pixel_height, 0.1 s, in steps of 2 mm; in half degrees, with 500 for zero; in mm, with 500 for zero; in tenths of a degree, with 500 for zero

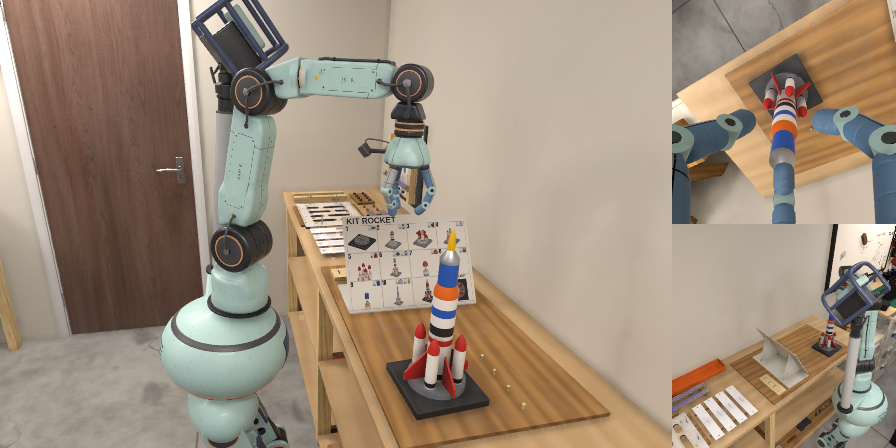R 149 285 905, -1 100 -3, 72 3 70, 50, tips 0 -33 146, 29 16 147, -28 16 146. Base. Camera 1595, 1 34 94, 100 -2 0

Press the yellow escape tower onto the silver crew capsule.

done
